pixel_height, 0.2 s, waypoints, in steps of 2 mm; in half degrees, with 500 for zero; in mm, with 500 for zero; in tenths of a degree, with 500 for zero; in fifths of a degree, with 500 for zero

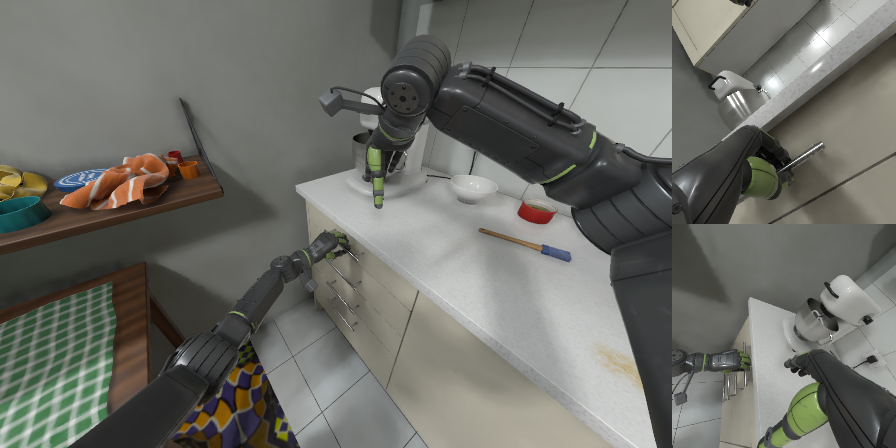R 79 208 423, 0 100 0, 0 0 100, 96, tips 15 -12 123, 21 106 124, 4 106 125, -13 107 122, -28 104 102. L 31 514 576, 64 60 48, -47 80 -37, 4, tips 15 -40 124, 21 -58 125, 4 -60 125, -13 -62 121, -27 -56 109. Base. Head 0 35. Camera 1317, 0 58 82, 100 0 0

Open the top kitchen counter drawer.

R374187555 L341250401500500500496t504471484i499517492m500509496r500504499l500501500 B500500500
